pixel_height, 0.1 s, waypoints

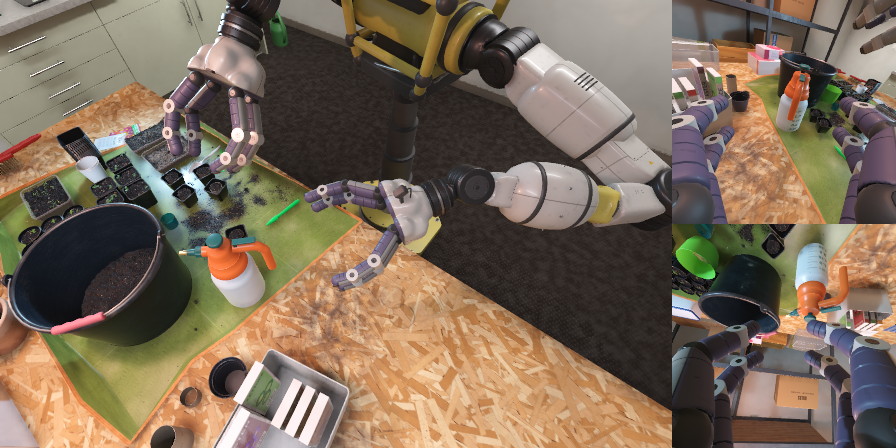R -308 498 543, -39 69 -61, 89 12 -44, 76, tips 29 -51 235, 29 50 235, -29 50 235, -29 -51 235. L -47 654 415, -94 24 -25, -30 -18 94, 185, tips 29 105 235, 29 -106 235, -29 -106 235, -29 105 235. Camera 896, -4 82 57, 100 5 0

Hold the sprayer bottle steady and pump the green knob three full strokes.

R206171386488503502501t500499500i500501500m500501500r500499500 L314256176489512506499t500500499i500500500m500500500r500500500
